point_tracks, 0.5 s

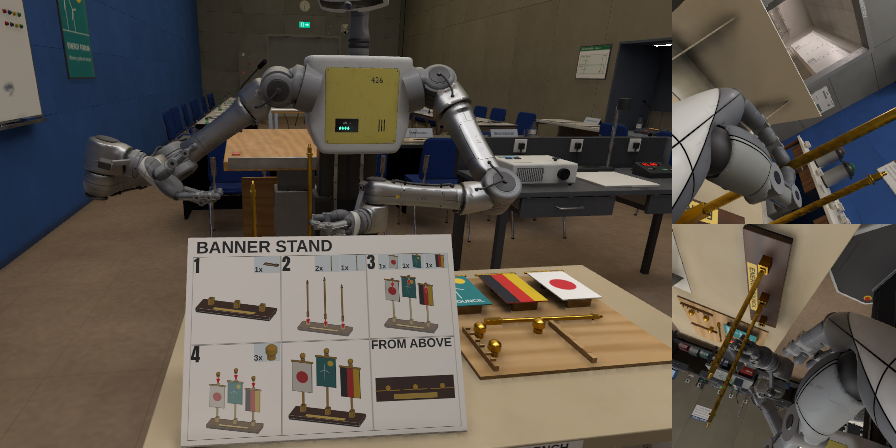R -302 -117 1056, 94 -28 -18, 33 84 44, 104, tips 9 -10 133, 25 112 135, 7 113 135, -11 113 131. L -62 -4 1048, -95 -4 -32, -29 -34 90, 0, tips 18 -42 122, 19 -60 123, 7 -48 68, -11 -46 60. Base. Camera 509, 2 -95 -31
0: (156.7, 186.8, 1.077)
1: (190.1, 147.0, 1.029)
2: (214.6, 195.0, 1.083)
3: (0.009, -0.010, 0.133)
4: (0.025, 0.112, 0.135)
5: (0.007, 0.113, 0.135)
6: (-0.011, 0.113, 0.131)
10: (357.0, 223.2, 1.087)
11: (306.8, 219.8, 1.057)
12: (308.9, 222.7, 1.039)
13: (0.018, -0.042, 0.122)
14: (0.019, -0.060, 0.123)
15: (0.007, -0.048, 0.068)
16: (-0.011, -0.046, 0.060)
base: (0.000, 0.000, 0.000)

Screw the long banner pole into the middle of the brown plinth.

0: (156.8, 186.8, 1.077)
1: (190.2, 147.0, 1.029)
2: (214.7, 195.0, 1.083)
10: (356.8, 226.2, 1.089)
11: (306.7, 222.9, 1.059)
12: (308.8, 226.0, 1.041)
13: (0.020, -0.066, 0.109)
14: (0.024, -0.038, 0.109)
